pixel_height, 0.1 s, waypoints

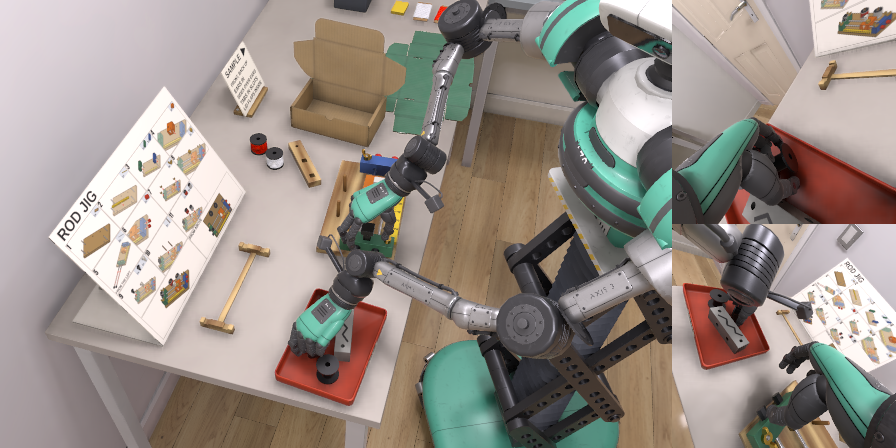R 77 1038 885, -2 100 0, -96 -2 -29, 57, tips 15 11 124, 24 83 126, 6 83 125, -10 40 66, -21 39 60. L -39 1138 699, -6 100 0, 79 4 61, 28, tips 15 -17 124, 15 -76 125, 7 -43 69, -10 -41 62, -22 -40 55. Base. Camera 1157, 1 75 67, 100 -1 0

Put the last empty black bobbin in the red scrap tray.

R365235118500501500499t500500500i500500500m500500500r500499499l500500500 L310341024500500500514t501512500i500499500m500499505r500500503l501500503 B500500500
